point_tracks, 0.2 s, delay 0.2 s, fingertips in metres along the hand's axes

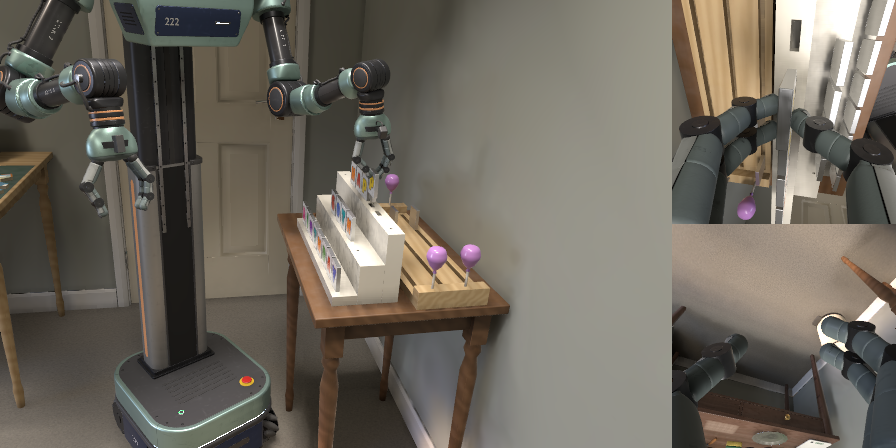R -406 -35 1016, 8 97 22, 73 -21 65, 56, tips 0 -37 145, 12 36 146, -12 36 146. L 95 -130 1335, 6 91 41, -97 15 -18, 5, tips 0 12 145, 12 -10 147, -12 -10 146. Base. Camera 630, 6 -93 -37
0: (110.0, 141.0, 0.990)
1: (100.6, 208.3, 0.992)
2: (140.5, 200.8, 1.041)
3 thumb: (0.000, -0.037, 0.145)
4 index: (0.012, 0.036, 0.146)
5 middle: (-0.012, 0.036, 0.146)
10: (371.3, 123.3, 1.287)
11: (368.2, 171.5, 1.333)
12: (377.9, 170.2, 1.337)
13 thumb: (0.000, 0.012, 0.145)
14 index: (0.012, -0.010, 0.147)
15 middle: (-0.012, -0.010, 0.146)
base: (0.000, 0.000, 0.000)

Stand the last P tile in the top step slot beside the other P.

0: (110.0, 140.9, 0.990)
1: (100.5, 208.3, 0.992)
2: (140.5, 200.8, 1.041)
4 index: (0.012, 0.037, 0.146)
5 middle: (-0.012, 0.037, 0.146)
10: (372.1, 125.7, 1.293)
11: (369.3, 173.6, 1.338)
12: (377.0, 172.6, 1.342)
13 thumb: (0.000, 0.002, 0.140)
14 index: (0.012, -0.002, 0.144)
15 middle: (-0.012, -0.004, 0.143)
